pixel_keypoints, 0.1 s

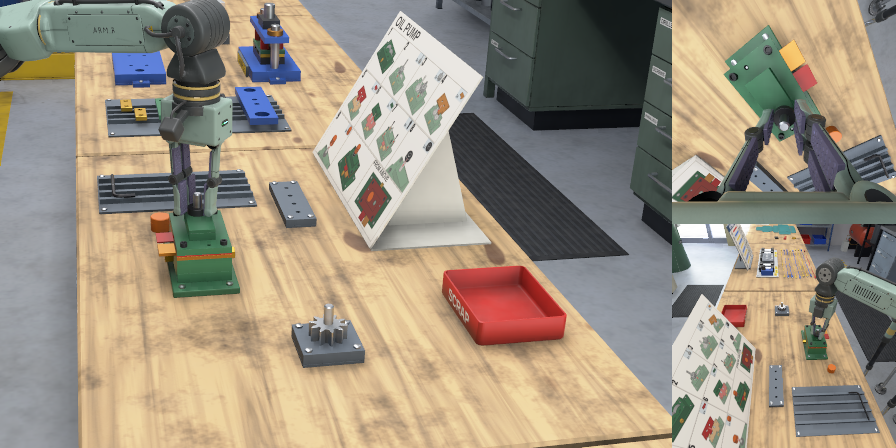R -194 -33 1483, -4 91 40, -93 -18 31, 26. Base. Camera 668, 4 -92 -40

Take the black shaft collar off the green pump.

R361332497368456500355453495
